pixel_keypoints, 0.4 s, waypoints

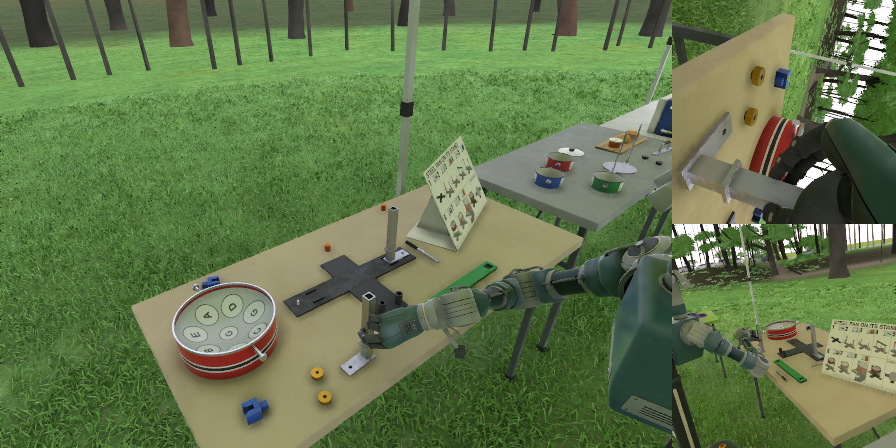R 82 256 969, -60 12 79, -72 37 -59, 17, tips 15 30 124, 23 62 125, 6 62 126, -9 41 57, -21 40 52. Base. Camera 822, -1 -85 -52

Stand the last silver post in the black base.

R547615539518609532511615542t502513497i499494498m500492497r499503499l500502498 B500500500
